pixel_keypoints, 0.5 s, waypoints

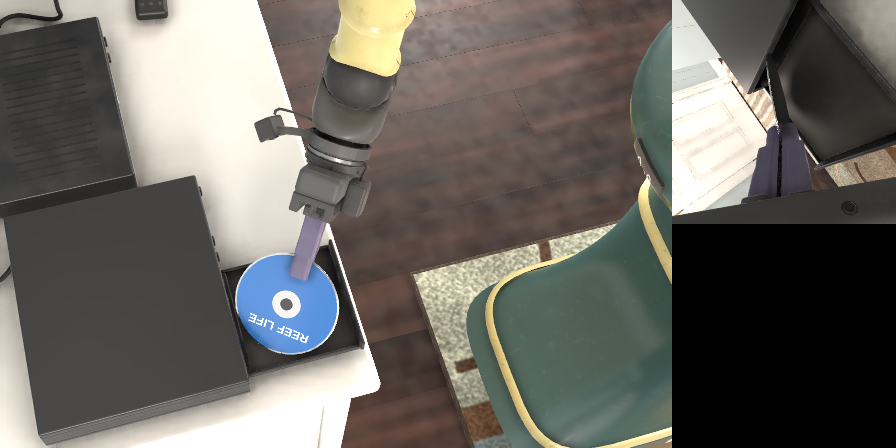R -38 47 1099, -29 91 29, 20 -23 95, 1. Camera 1096, 5 -46 -89

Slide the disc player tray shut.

R498413513464568507471555520
